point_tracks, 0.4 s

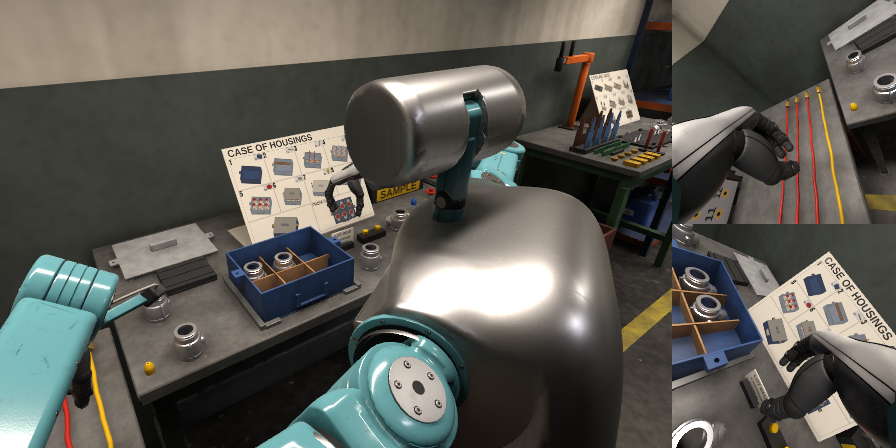R 25 -40 1089, 4 88 47, -87 -20 45, 58, tips 15 10 124, 21 83 126, 4 83 125. L -331 213 521, 0 88 47, 90 21 -39, 15, tips 15 -31 124, 21 -62 125, 4 -62 125. Base. Camera 1463, 0 -88 -47
0: (343.1, 164.5, 1.033)
1: (357.9, 210.7, 1.071)
2: (331.7, 205.2, 1.107)
3: (0.015, 0.010, 0.124)
4: (0.021, 0.083, 0.126)
5: (0.004, 0.083, 0.125)
10: (39.1, 318.3, 0.464)
11: (80.4, 397.8, 0.514)
12: (61.9, 387.5, 0.527)
13: (0.015, -0.031, 0.124)
14: (0.021, -0.062, 0.125)
15: (0.004, -0.062, 0.125)
base: (0.000, 0.000, 0.000)

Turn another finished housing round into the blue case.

0: (375.5, 155.3, 1.090)
1: (385.3, 201.3, 1.120)
2: (364.2, 193.1, 1.172)
5: (0.004, 0.084, 0.125)
10: (39.2, 317.9, 0.465)
11: (80.4, 397.7, 0.514)
12: (61.8, 387.3, 0.528)
14: (0.021, -0.061, 0.125)
15: (0.004, -0.061, 0.125)
